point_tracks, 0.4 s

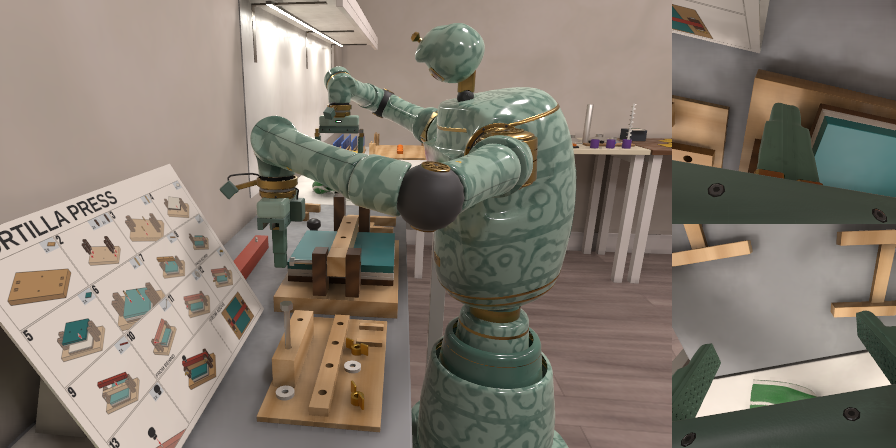R 9 -194 1400, 0 96 29, -99 -4 11, 110. L -100 65 861, 1 96 29, 13 -29 95, 0. Base. Camera 397, -1 -96 -29
0: (338.4, 114.9, 1.365)
1: (360.3, 157.3, 1.393)
2: (316.3, 156.4, 1.407)
10: (277.0, 194.1, 0.827)
11: (281.0, 257.1, 0.871)
12: (278.4, 261.1, 0.852)
base: (0.000, 0.000, 0.000)

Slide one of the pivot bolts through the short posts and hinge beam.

0: (338.5, 114.9, 1.365)
1: (360.4, 157.2, 1.393)
2: (316.4, 156.3, 1.407)
10: (288.5, 194.4, 0.824)
11: (291.9, 257.6, 0.868)
12: (289.6, 261.5, 0.849)
